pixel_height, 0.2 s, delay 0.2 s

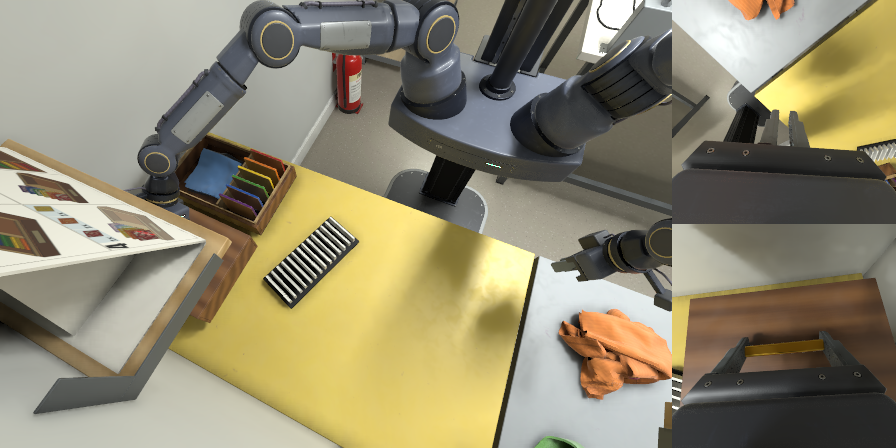R -429 668 258, -28 79 -55, -89 0 45, 100. L 447 649 197, -14 98 16, -92 -6 -39, 14. Base. Camera 801, -4 91 42, 100 4 0

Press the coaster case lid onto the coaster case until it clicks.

R155228184500499500490 L563264152 B500500500
